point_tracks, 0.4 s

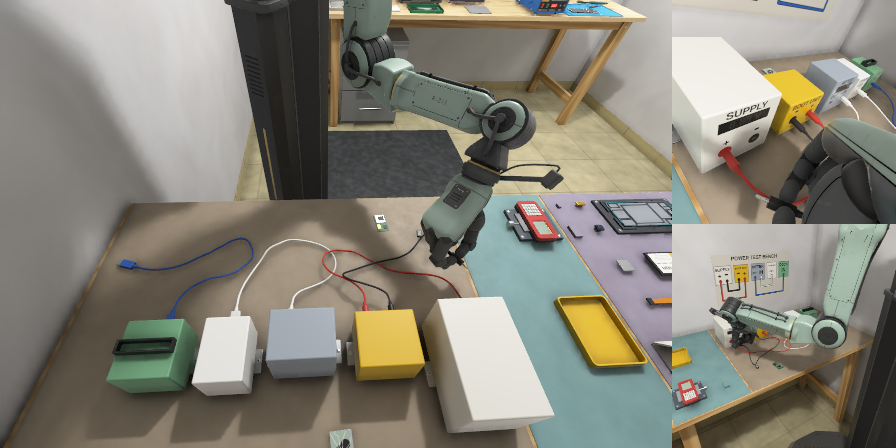R 231 72 610, 18 75 64, -86 44 -27, 0, tips 22 42 128, 25 66 130, 8 54 76, -13 51 67. Base. Camera 564, 3 -65 -76
0: (456.0, 212.7, 0.534)
1: (455.8, 257.1, 0.613)
2: (448.1, 261.9, 0.608)
3: (0.022, 0.042, 0.128)
4: (0.025, 0.066, 0.130)
5: (0.008, 0.054, 0.076)
6: (-0.013, 0.051, 0.067)
base: (0.000, 0.000, 0.000)

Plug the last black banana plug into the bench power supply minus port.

0: (436.7, 227.2, 0.527)
1: (438.5, 273.9, 0.600)
2: (428.8, 276.6, 0.598)
3: (0.023, 0.050, 0.125)
4: (0.026, 0.058, 0.126)
5: (0.008, 0.053, 0.076)
